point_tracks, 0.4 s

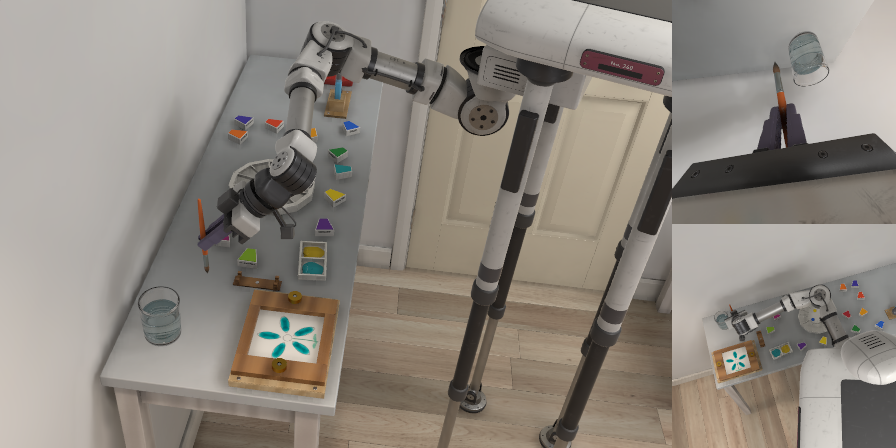R -242 30 1400, -75 55 37, 8 63 -77, 9. Base. Camera 1099, 5 -78 -63
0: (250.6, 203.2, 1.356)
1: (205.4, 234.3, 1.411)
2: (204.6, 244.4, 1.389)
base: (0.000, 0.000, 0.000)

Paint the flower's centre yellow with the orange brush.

0: (293.9, 194.9, 1.407)
1: (250.2, 222.3, 1.470)
2: (248.4, 228.8, 1.455)
